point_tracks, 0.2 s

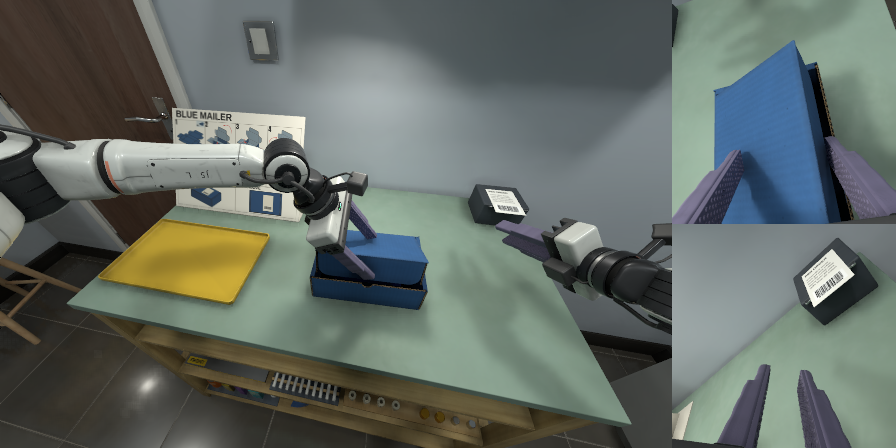R 374 20 528, -14 -27 95, 57 76 29, 30. L 68 61 508, 54 56 63, -14 80 -59, 86. Base. Head 10 42. Camera 1316, 0 -74 -67
0: (563.8, 253.6, 0.414)
1: (502.5, 223.6, 0.521)
2: (510.8, 240.8, 0.535)
10: (336.8, 219.6, 0.432)
11: (365.6, 275.7, 0.477)
12: (368.9, 231.5, 0.539)
base: (0.000, 0.000, 0.000)
head: (0.174, 0.735)

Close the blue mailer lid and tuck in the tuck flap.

0: (564.7, 253.2, 0.438)
1: (507.3, 220.7, 0.541)
2: (511.5, 238.3, 0.559)
10: (337.1, 222.8, 0.436)
11: (365.0, 280.5, 0.477)
12: (368.6, 234.2, 0.545)
